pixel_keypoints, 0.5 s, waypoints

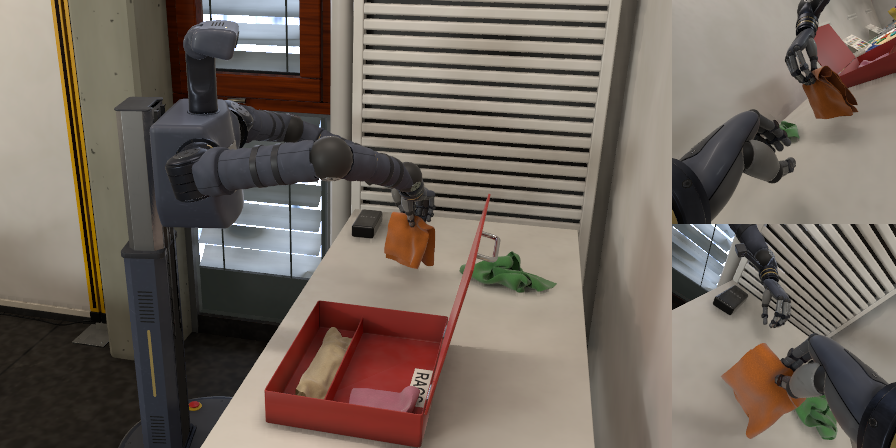R 204 -6 2089, 7 84 54, 32 -53 79, 0, tips 15 43 124, 21 56 126, 4 54 125, -13 48 122, -27 50 110. L 217 -24 2301, 22 95 -20, -47 29 84, 18, tips 15 -30 124, 21 -63 125, 4 -63 125, -12 -64 121, -28 -66 109. Base. Camera 1747, 0 -93 -38

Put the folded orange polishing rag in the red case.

R551447399560502413566494409t503525488i499483493m501493497l500500500 L563429500568490501577482498t500500500i500500500m500500500r500500500l500500500 B500500500
